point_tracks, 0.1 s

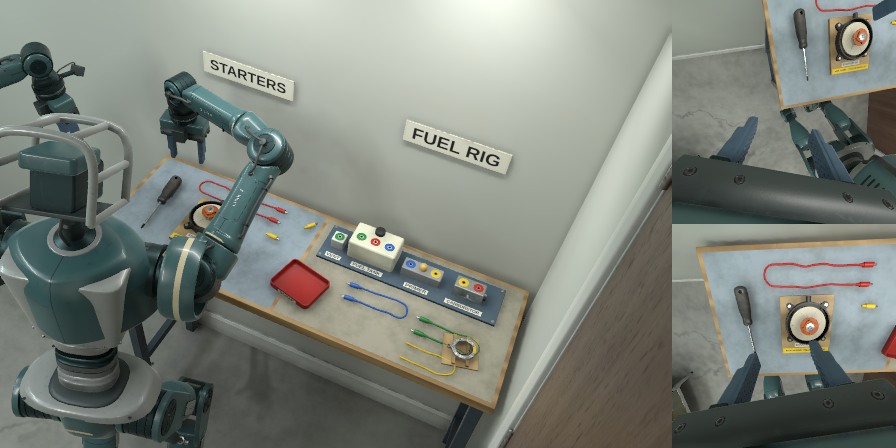R -379 -176 1710, -8 68 73, 97 22 -9, 64. L -638 -215 1609, 8 69 72, 70 48 -53, 66. Base. Camera 1387, 9 -68 -73
0: (183.0, 116.8, 1.623)
1: (171.4, 150.7, 1.714)
2: (202.5, 157.5, 1.707)
10: (51.2, 92.3, 1.523)
11: (79.1, 141.0, 1.586)
12: (61.8, 126.7, 1.632)
base: (0.000, 0.000, 0.000)

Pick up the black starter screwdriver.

0: (172.2, 120.3, 1.673)
1: (164.0, 152.9, 1.765)
2: (188.7, 159.3, 1.756)
10: (46.6, 88.6, 1.527)
11: (71.4, 138.5, 1.583)
12: (71.7, 121.8, 1.637)
